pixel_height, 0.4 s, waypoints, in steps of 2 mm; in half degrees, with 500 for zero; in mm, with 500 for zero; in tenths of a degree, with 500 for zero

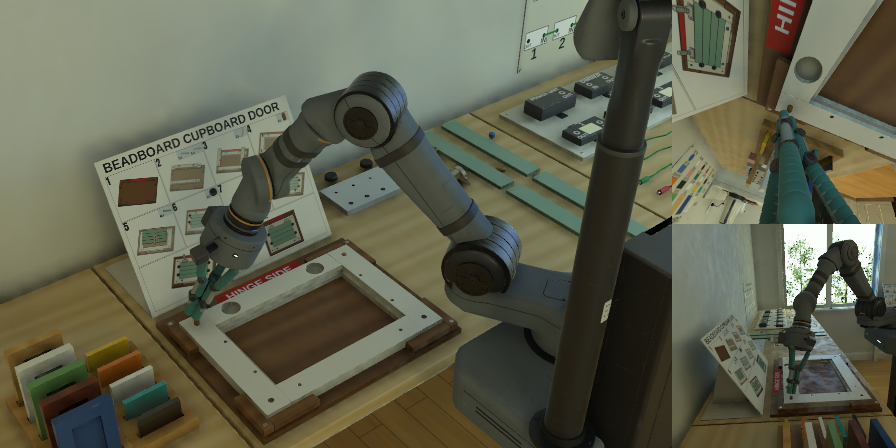R -248 1061 1233, -45 89 -7, 88 46 13, 2. Base. Camera 1906, 0 58 82, 100 0 0

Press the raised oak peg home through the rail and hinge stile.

R196309422505501470498
